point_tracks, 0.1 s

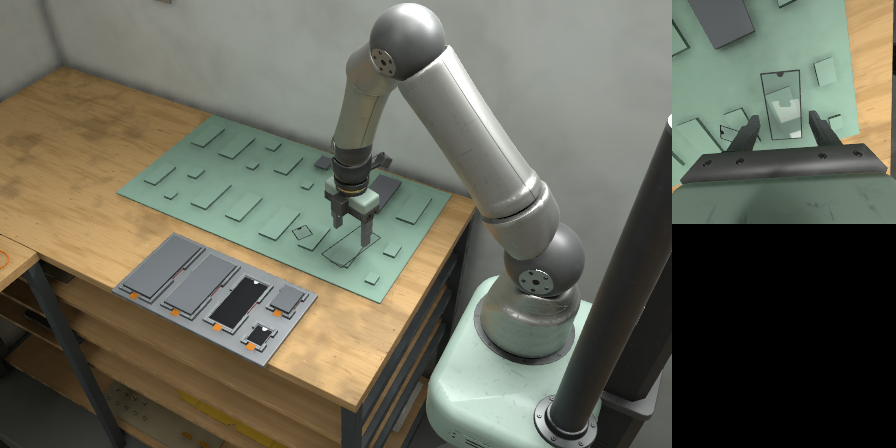R 33 15 1343, 2 73 68, 71 48 -52, 70. Base. Camera 990, -1 -73 -69
0: (350.6, 186.4, 1.261)
1: (335.5, 219.9, 1.367)
2: (366.2, 240.6, 1.319)
base: (0.000, 0.000, 0.000)

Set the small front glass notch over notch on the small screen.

0: (350.3, 192.6, 1.273)
1: (335.3, 225.4, 1.379)
2: (365.8, 246.1, 1.332)
